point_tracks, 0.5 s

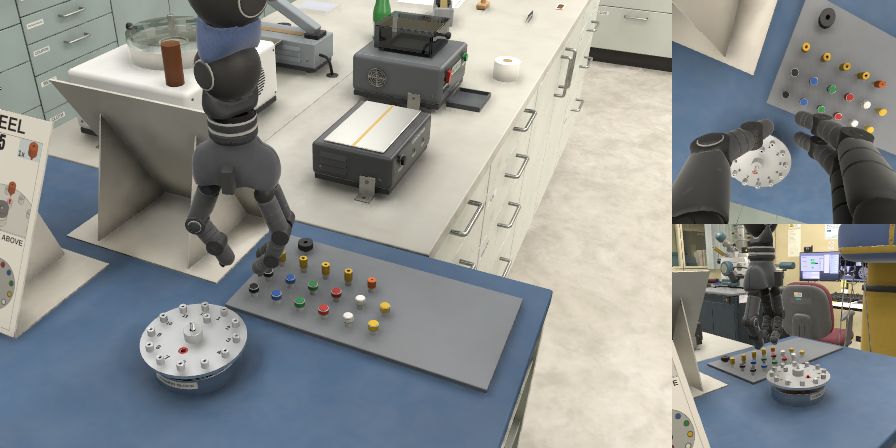R -125 40 945, 0 84 55, 99 6 -9, 26, tips 0 -25 177, 15 23 178, -15 24 178. Base. Camera 659, 0 -84 -55
0: (236.2, 175.1, 0.880)
1: (226.3, 251.4, 0.947)
2: (259.6, 253.6, 0.943)
3: (0.000, -0.025, 0.177)
4: (0.015, 0.023, 0.178)
5: (-0.015, 0.024, 0.178)
base: (0.000, 0.000, 0.000)

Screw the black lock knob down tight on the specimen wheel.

0: (293.8, 146.0, 1.003)
1: (282.4, 219.4, 1.061)
2: (311.1, 213.3, 1.075)
3: (0.000, -0.025, 0.176)
